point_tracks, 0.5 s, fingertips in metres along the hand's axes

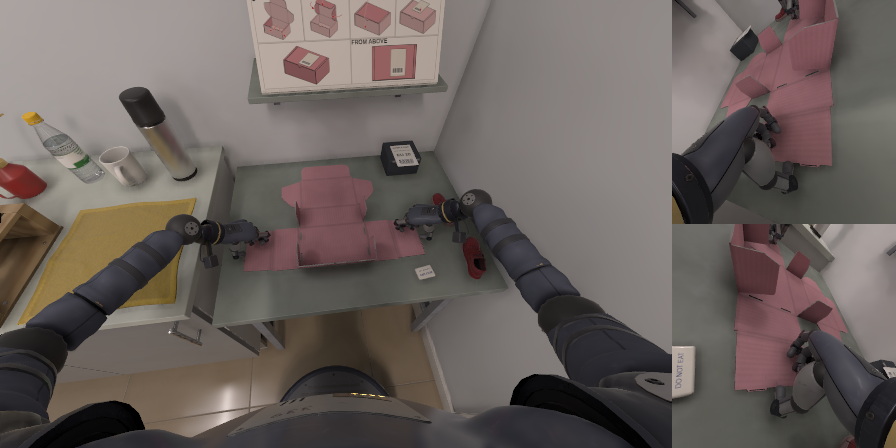R 238 35 804, -6 57 82, -93 -34 16, 31, tips 14 14 108, 16 77 108, 6 44 75, -10 40 66, -22 39 60. L -251 80 773, 5 55 83, -82 49 -28, 31, tips 15 -15 107, 16 -78 107, 6 -44 74, -10 -40 66, -21 -39 59. Base. Head -3 54. Camera 671, 0 -59 -81
0: (422.4, 211.3, 0.706)
1: (417.2, 236.8, 0.800)
2: (401.6, 231.3, 0.808)
3 thumb: (0.014, 0.014, 0.108)
4 index: (0.016, 0.077, 0.108)
5 middle: (0.006, 0.044, 0.075)
6 ring: (-0.010, 0.040, 0.066)
7 little: (-0.022, 0.039, 0.060)
10: (238.8, 227.9, 0.674)
11: (245.6, 253.3, 0.766)
12: (260.8, 244.6, 0.780)
13 thumb: (0.015, -0.015, 0.107)
14 index: (0.016, -0.078, 0.107)
15 middle: (0.006, -0.044, 0.074)
16 ring: (-0.010, -0.040, 0.066)
17 little: (-0.021, -0.039, 0.059)
base: (0.000, 0.000, 0.000)
head: (-0.053, 0.943)

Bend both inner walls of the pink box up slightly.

0: (423.0, 210.4, 0.700)
1: (415.9, 235.6, 0.796)
2: (401.6, 230.3, 0.802)
3 thumb: (0.018, 0.018, 0.106)
4 index: (0.016, 0.077, 0.107)
5 middle: (0.006, 0.044, 0.074)
7 little: (-0.021, 0.039, 0.060)
10: (238.1, 226.9, 0.667)
11: (246.8, 251.8, 0.762)
12: (260.9, 243.5, 0.774)
13 thumb: (0.018, -0.018, 0.105)
16 ring: (-0.010, -0.040, 0.065)
head: (-0.054, 0.943)
